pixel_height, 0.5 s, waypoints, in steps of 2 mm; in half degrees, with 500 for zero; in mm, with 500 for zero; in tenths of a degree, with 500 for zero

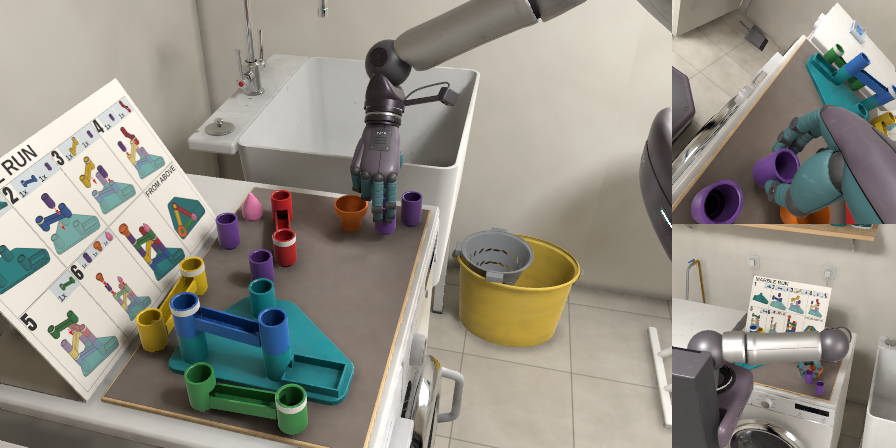R 72 584 884, 0 100 0, -19 0 -98, 27, tips 15 25 124, 24 67 125, 6 67 125, -10 40 60, -21 40 54. Base. Camera 1505, -1 57 82, 100 2 0

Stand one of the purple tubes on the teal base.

R339196496501555500485t503526491i498487496m500486495r500501497l500501498
